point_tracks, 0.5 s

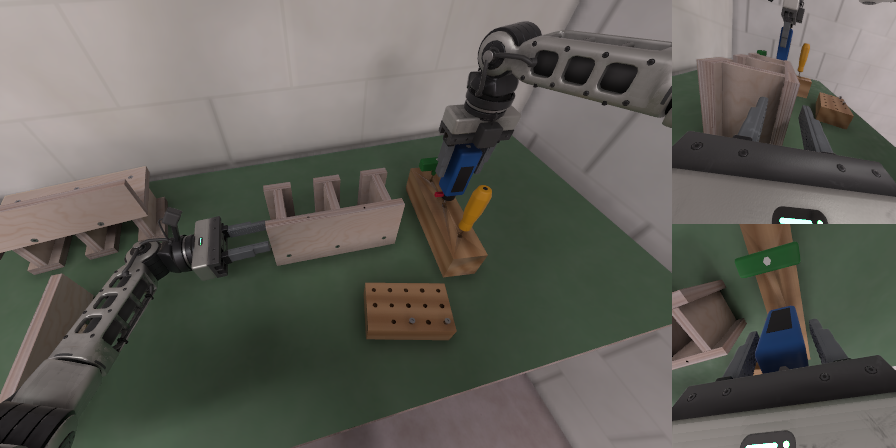R 241 -110 561, 0 64 77, 99 -11 9, 64. L -143 24 554, 97 -22 11, 24 75 -62, 42. Base. Head 0 50. Camera 535, 0 -64 -77
0: (482.6, 109.1, 0.469)
1: (437.7, 168.8, 0.558)
2: (478.4, 165.1, 0.565)
10: (197.7, 249.4, 0.540)
11: (262.6, 248.1, 0.535)
12: (260.0, 223.3, 0.573)
base: (0.000, 0.000, 0.000)
head: (0.008, 0.872)

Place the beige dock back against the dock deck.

0: (532.1, 63.2, 0.376)
1: (466.4, 140.9, 0.468)
2: (513.0, 136.3, 0.478)
10: (167.0, 202.8, 0.492)
11: (242.3, 202.1, 0.516)
12: (236.3, 183.3, 0.557)
head: (0.010, 0.872)
